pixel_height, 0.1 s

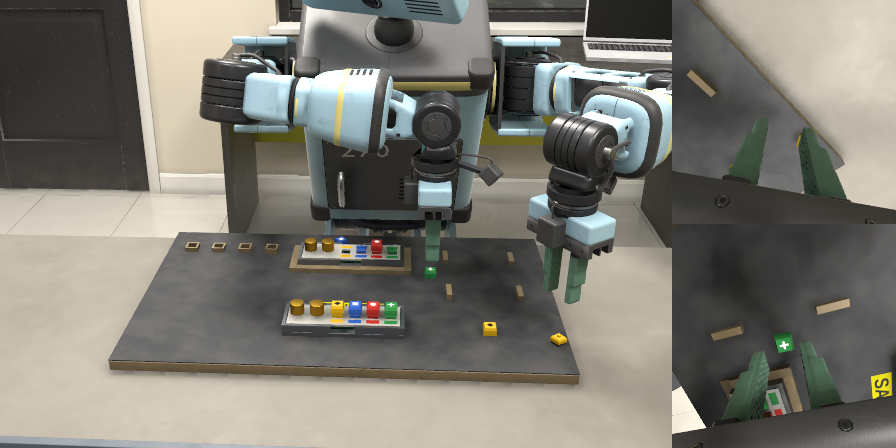R 142 577 1124, 0 100 0, -10 0 -100, 30. L 304 564 974, 0 100 0, 52 0 -86, 30. Base. Camera 644, -1 43 90, 100 1 0

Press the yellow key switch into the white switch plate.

R431259046500500500500 L561295079500500500500 B500500500
